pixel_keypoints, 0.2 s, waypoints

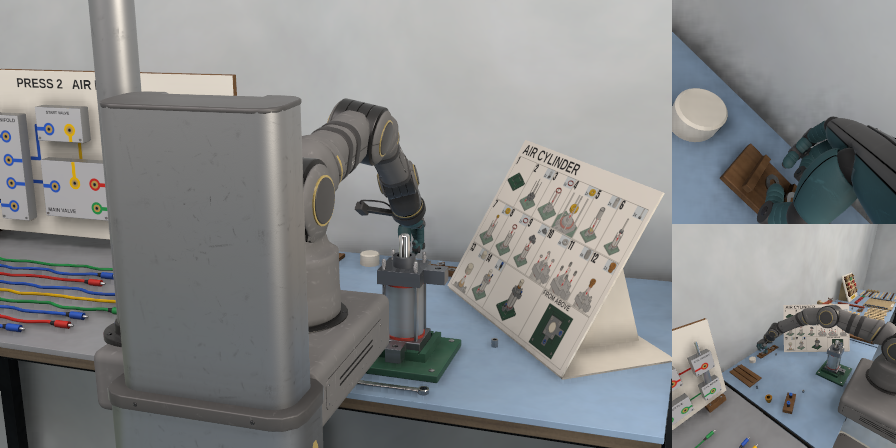R 148 71 1923, 2 96 27, 41 -26 87, 11, tips 14 23 90, 14 56 91, 5 36 62. Base. Camera 1414, -2 -96 -27

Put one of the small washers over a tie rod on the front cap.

R574472501572564503577558500t500499500i500500500m501500501 B501500500
